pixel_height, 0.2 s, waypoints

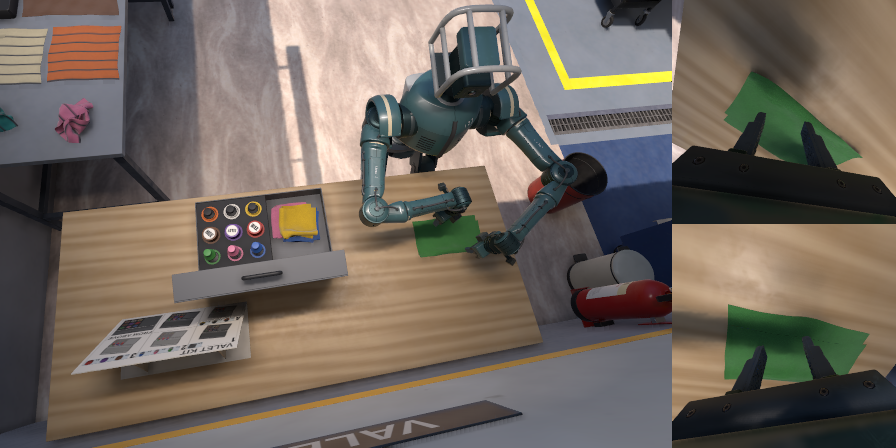R 539 1211 438, 10 99 -1, 82 -8 57, 50. L 658 1209 335, 0 97 22, -82 12 -55, 50. Base. Camera 1287, 9 94 32, 99 -10 0

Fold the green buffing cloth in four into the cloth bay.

R444215072495518502500 L469245075497517504500 B500500500
